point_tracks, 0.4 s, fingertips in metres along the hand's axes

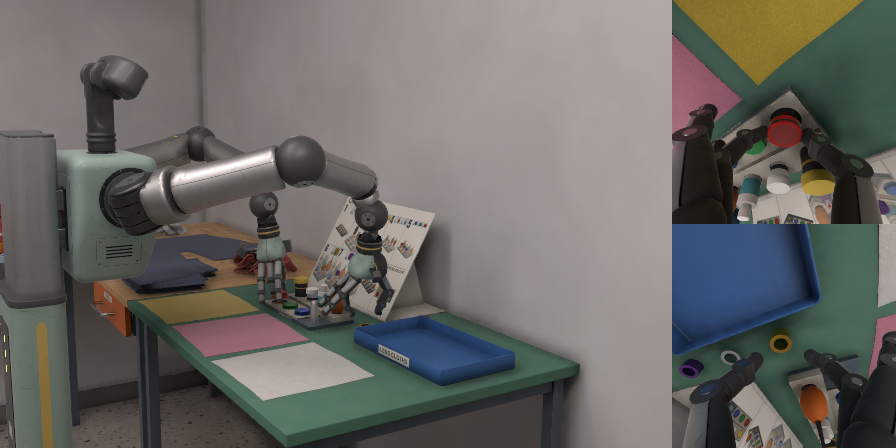R 69 202 1826, -5 95 30, -97 3 -26, 47, tips 0 -33 145, 23 103 129, 0 31 147, -23 102 129. L -151 177 2048, 16 98 13, 21 -16 96, 35, tips 0 28 145, 23 -81 144, 0 -24 146, -23 -78 145. Base. Camera 566, 0 -99 -17
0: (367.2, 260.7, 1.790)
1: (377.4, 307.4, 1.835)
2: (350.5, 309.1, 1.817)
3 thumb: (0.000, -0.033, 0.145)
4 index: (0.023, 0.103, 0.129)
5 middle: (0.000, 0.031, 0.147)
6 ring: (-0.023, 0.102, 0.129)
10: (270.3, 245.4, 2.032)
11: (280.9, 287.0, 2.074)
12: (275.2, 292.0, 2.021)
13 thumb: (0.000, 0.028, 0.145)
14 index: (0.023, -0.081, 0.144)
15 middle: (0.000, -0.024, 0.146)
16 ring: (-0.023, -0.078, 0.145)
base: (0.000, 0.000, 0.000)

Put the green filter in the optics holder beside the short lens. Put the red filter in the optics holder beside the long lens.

0: (367.5, 262.6, 1.791)
1: (378.0, 309.1, 1.836)
2: (351.0, 310.9, 1.819)
3 thumb: (0.000, -0.034, 0.145)
5 middle: (0.000, 0.032, 0.147)
6 ring: (-0.023, 0.102, 0.130)
10: (270.5, 246.9, 2.033)
11: (280.4, 289.2, 2.067)
12: (276.2, 292.8, 2.029)
13 thumb: (0.000, 0.019, 0.142)
14 index: (0.023, -0.080, 0.144)
15 middle: (0.000, -0.012, 0.143)
16 ring: (-0.023, -0.077, 0.145)
